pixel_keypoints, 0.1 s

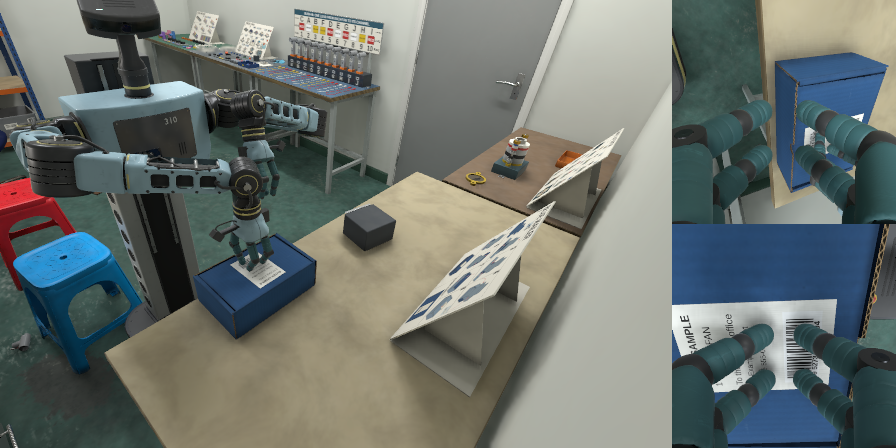R -201 85 825, -6 82 57, -74 -43 53, 13, tips 19 -14 131, 19 14 131, -19 14 131, -19 -14 131. L -194 -86 916, 12 96 25, 71 9 -70, 15, tips 18 16 131, 19 -16 131, -19 -16 131, -19 16 131. Base. Camera 1460, 7 -81 -58

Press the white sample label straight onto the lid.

R412485492419551495412543491t500501500i500500500m500499500r500500501 L419383499432451497423450503t500500499i500500500m500500500 B500500500
